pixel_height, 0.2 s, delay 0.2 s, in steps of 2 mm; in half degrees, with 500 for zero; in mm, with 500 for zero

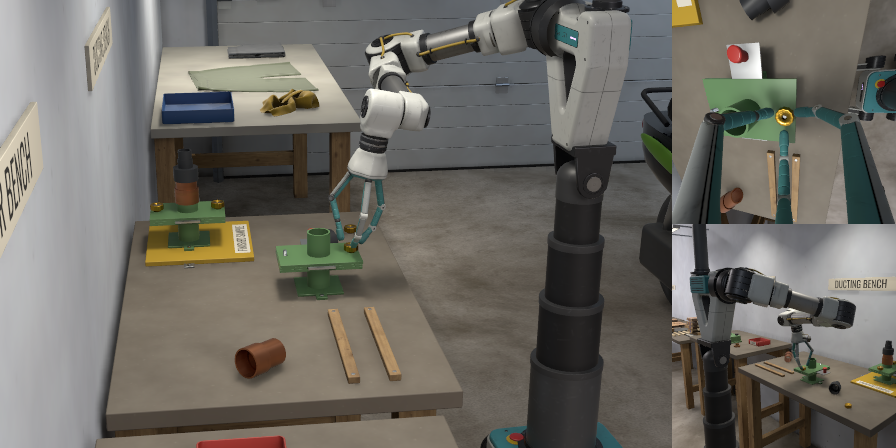R 35 778 2112, -20 98 -3, 90 17 -39, 36, tips 0 -25 199, 22 12 199, -20 12 199. Camera 1707, 0 33 94, 100 0 0

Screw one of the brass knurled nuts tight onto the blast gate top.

R351239463526377504501t500500500i500499500m500500500
